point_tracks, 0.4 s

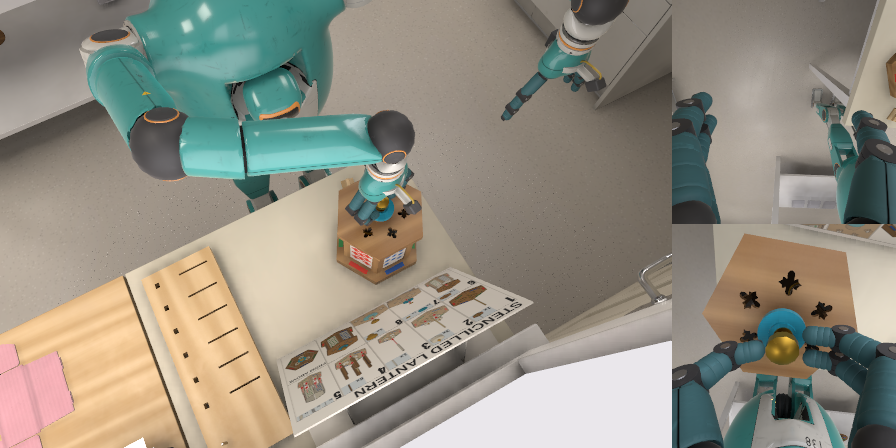R 82 -36 899, 3 37 93, -76 61 -21, 31, tips 0 -25 130, 12 23 131, -12 24 131. L 385 -239 916, 3 36 93, -88 45 -14, 126, tips 0 75 145, 12 -74 147, -12 -74 147. Base. Camera 1885, -3 -36 -93
0: (383.3, 173.4, 0.787)
1: (389.8, 195.1, 0.904)
2: (369.0, 211.9, 0.893)
3: (0.000, -0.025, 0.130)
4: (0.012, 0.023, 0.131)
5: (-0.012, 0.024, 0.131)
10: (566.4, 52.1, 0.804)
11: (507.9, 112.2, 0.905)
12: (571.7, 80.0, 0.926)
13: (0.000, 0.075, 0.145)
14: (0.012, -0.074, 0.147)
15: (-0.012, -0.074, 0.147)
base: (0.000, 0.000, 0.000)

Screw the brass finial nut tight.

0: (383.6, 173.8, 0.788)
1: (378.4, 191.1, 0.909)
2: (380.8, 216.6, 0.890)
